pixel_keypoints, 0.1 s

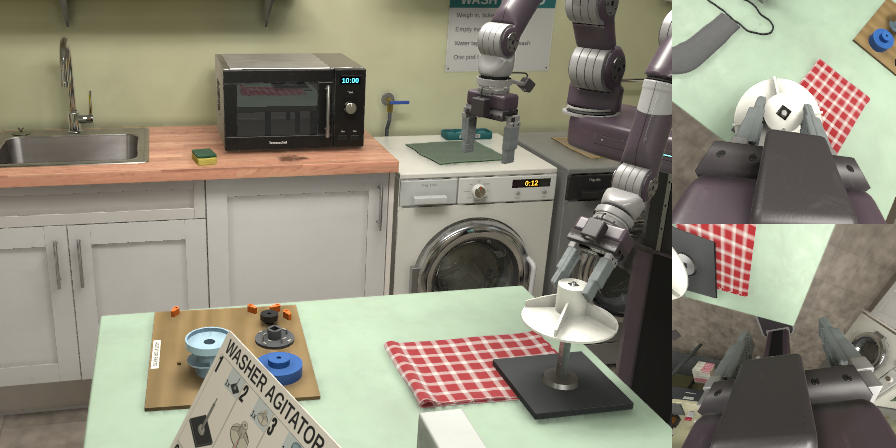R 309 -148 1632, -3 94 34, -64 -28 71, 94. L 410 107 1379, -55 81 -21, -66 -26 71, 51. Base. Camera 761, 2 -94 -34

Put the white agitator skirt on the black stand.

R655304500 L766529506718604504749622509 B500500500
